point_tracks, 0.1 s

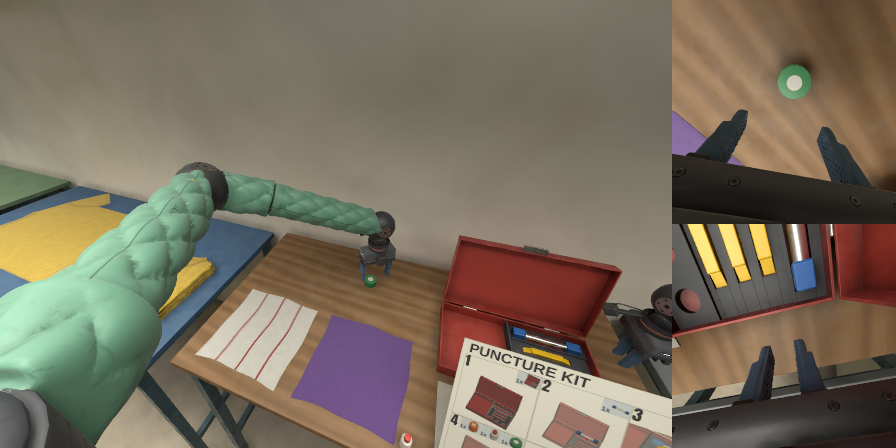R 740 344 676, 0 83 56, 36 -53 77, 24. L 138 177 925, 0 83 56, 96 -16 24, 79. Base. Camera 756, 0 -83 -56
0: (653.7, 328.2, 0.608)
1: (626.0, 364.1, 0.659)
2: (617.8, 348.5, 0.693)
10: (377.2, 246.7, 0.858)
11: (386.8, 270.4, 0.937)
12: (360.9, 276.1, 0.913)
base: (0.000, 0.000, 0.000)

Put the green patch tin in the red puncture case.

0: (661.6, 329.4, 0.604)
1: (633.2, 365.5, 0.655)
2: (624.6, 349.7, 0.688)
10: (374.2, 247.3, 0.897)
11: (384.5, 270.6, 0.973)
12: (358.1, 274.5, 0.956)
